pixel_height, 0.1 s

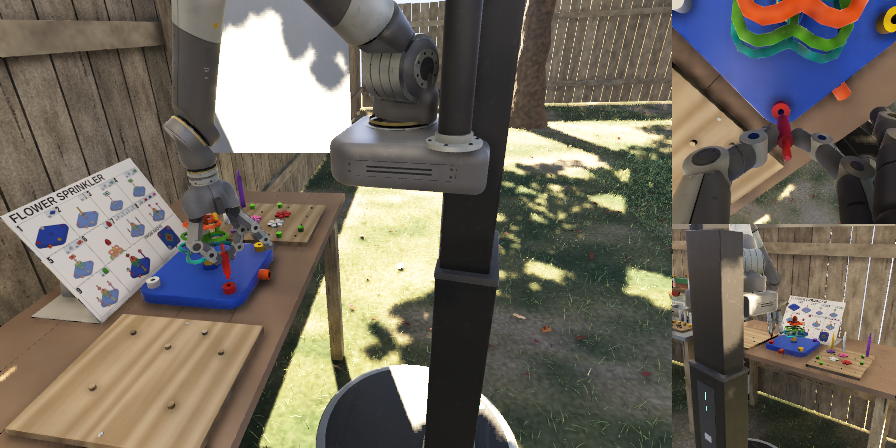R -278 439 791, 4 100 2, 81 -4 58, 10, tips 0 -17 175, 30 99 175, 0 17 177, -30 99 175. Base. Camera 559, -2 43 90, 100 5 0

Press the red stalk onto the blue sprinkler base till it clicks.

R223256111500500501490t500525487i500500500m500460477r500500500 B500500500
